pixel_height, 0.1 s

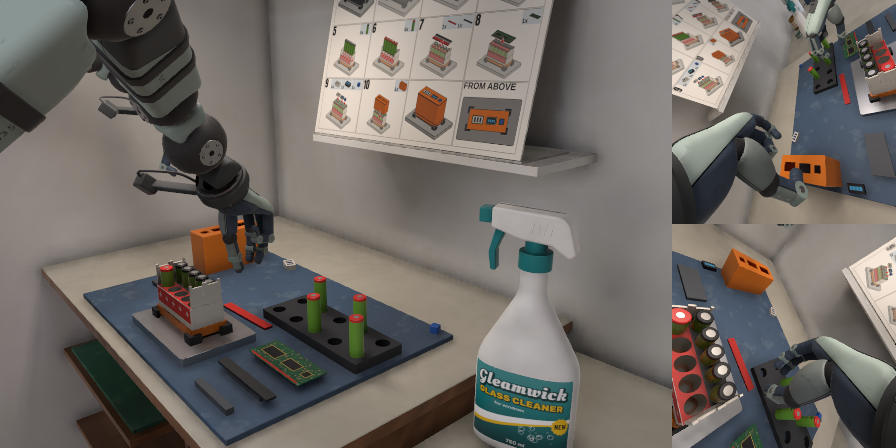R -128 262 736, 1 100 2, 42 -2 91, 23, tips 13 21 105, 20 58 106, 5 57 105, -8 34 53. L -254 193 966, 0 100 0, -98 0 17, 31, tips 12 -9 91, 13 -70 92, 5 -37 62, -8 -34 55. Base. Camera 378, -1 28 96, 100 2 0

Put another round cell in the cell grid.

R280266108499492500501t500500500i500500500m500500500r500500502 L189176186500500500501t500500500i500500500m500500500r500500500 B500500500
